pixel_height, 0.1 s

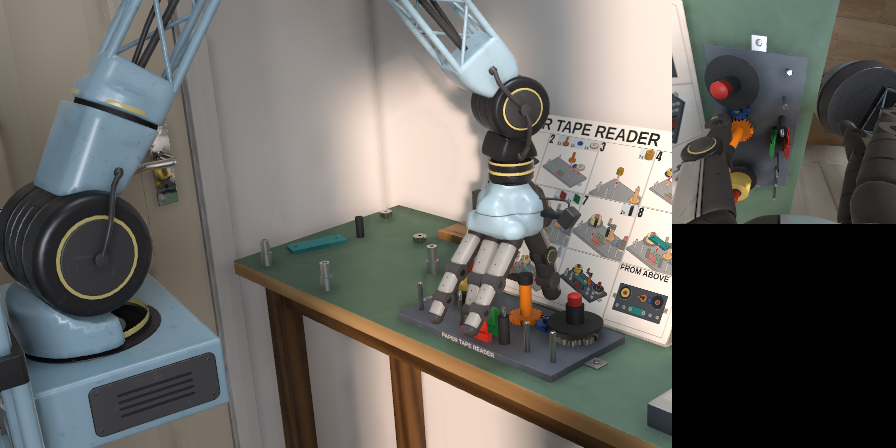R 198 539 1201, -2 100 -3, -75 -4 -66, 151, tips 0 -86 179, 30 123 159, 0 88 179, -30 124 157. Base. Camera 621, -3 32 95, 100 9 0

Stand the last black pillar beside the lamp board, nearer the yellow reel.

R513301081500500500502t500493497i500502498m500503499r500499500 B500500500
